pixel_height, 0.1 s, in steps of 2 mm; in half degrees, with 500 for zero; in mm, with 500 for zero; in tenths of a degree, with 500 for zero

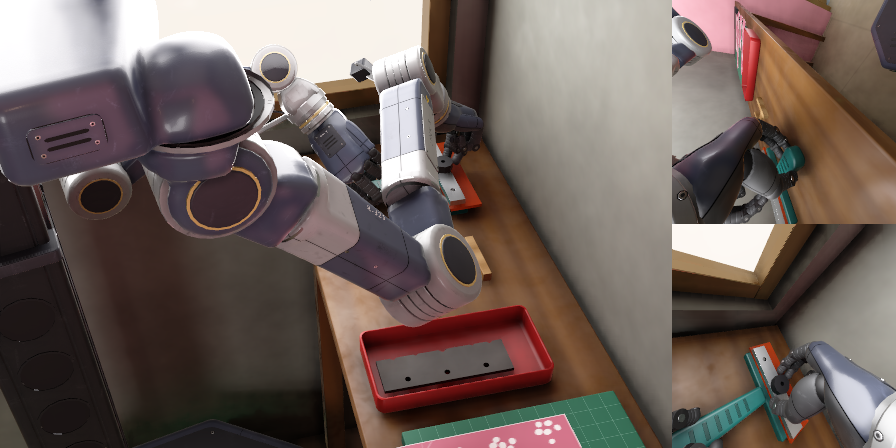R 137 790 1044, 1 100 -1, 67 0 74, 35, tips 15 22 124, 24 71 125, 6 72 126, -10 41 63, -22 40 57. L 31 817 1020, 58 76 28, -31 -11 95, 26, tips 15 -25 124, 24 -66 125, 6 -66 125, -10 -43 56, -22 -42 51. Base. Camera 1638, -2 66 75, 100 3 0

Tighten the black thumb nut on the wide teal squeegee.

R442160424500452501499t500500500i500500500m500500500r500500501l501500502 L373186411500500500486t504466487i498519493m500516493r500501500l501501500 B500500500
